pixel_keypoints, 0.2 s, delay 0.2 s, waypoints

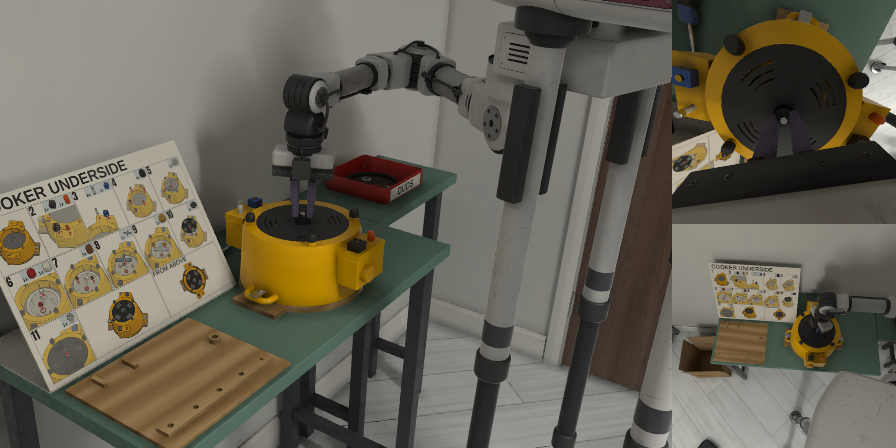R -63 -26 1372, -4 91 41, 99 8 -8, 17. Base. Camera 1447, 4 -91 -41

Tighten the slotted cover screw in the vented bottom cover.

R468388500460482489473474510 B500500500
